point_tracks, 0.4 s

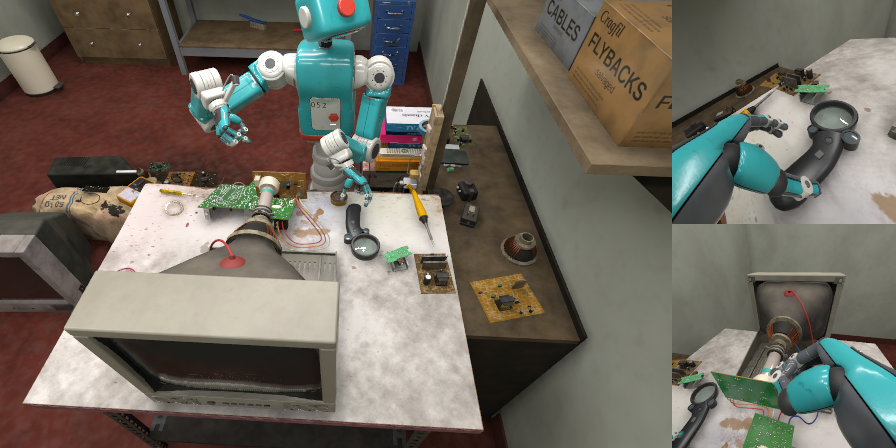R -199 -190 842, 77 54 33, -24 73 -64, 0, tips 18 32 56, 11 35 83, 4 29 53, -7 26 48, -16 26 43. L 50 -62 1011, -15 95 27, -97 -20 16, 56, tips 10 2 82, 16 -64 83, 4 -63 82, -7 -26 43, -14 -26 39. Camera 801, 1 -65 -76
0: (199.1, 104.0, 0.803)
1: (248.3, 136.0, 0.848)
2: (244.8, 141.1, 0.835)
3: (0.018, 0.032, 0.056)
4: (0.011, 0.035, 0.083)
5: (0.004, 0.029, 0.053)
6: (-0.007, 0.026, 0.048)
7: (-0.016, 0.026, 0.043)
10: (360.8, 155.8, 0.978)
11: (339.8, 197.4, 1.018)
12: (367.0, 202.7, 1.005)
13: (0.010, 0.002, 0.082)
14: (0.016, -0.064, 0.083)
15: (0.004, -0.063, 0.082)
16: (-0.007, -0.026, 0.043)
17: (-0.014, -0.026, 0.039)

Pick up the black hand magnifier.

0: (199.1, 104.0, 0.802)
1: (248.3, 135.9, 0.848)
2: (244.8, 141.1, 0.835)
3: (0.015, 0.030, 0.054)
4: (0.011, 0.032, 0.083)
5: (0.004, 0.029, 0.049)
6: (-0.007, 0.026, 0.044)
7: (-0.015, 0.025, 0.040)
10: (359.7, 161.3, 0.980)
11: (342.0, 202.6, 1.026)
12: (363.8, 206.8, 1.015)
13: (0.010, -0.010, 0.083)
14: (0.015, -0.057, 0.084)
15: (0.004, -0.056, 0.082)
16: (-0.007, -0.026, 0.042)
17: (-0.013, -0.026, 0.038)
